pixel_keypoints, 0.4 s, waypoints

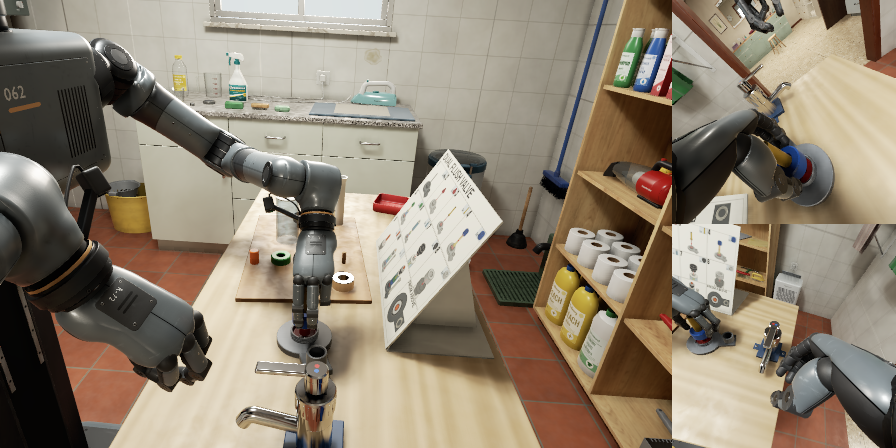R -181 141 459, -17 67 72, 95 32 -7, 22, tips 17 28 124, 25 66 125, 6 66 125, -13 40 67. L -53 147 744, -5 90 42, -5 -43 90, 52, tips 16 -12 124, 27 -81 125, 6 -81 125, -13 -41 62. Base. Camera 520, 5 -91 -42

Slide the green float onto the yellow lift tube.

R317603500313684500352705500t500500500i500501500m500500500r500500500 L470473470466553476472589469t500501500i500498500m500497500r500501504 B500500500
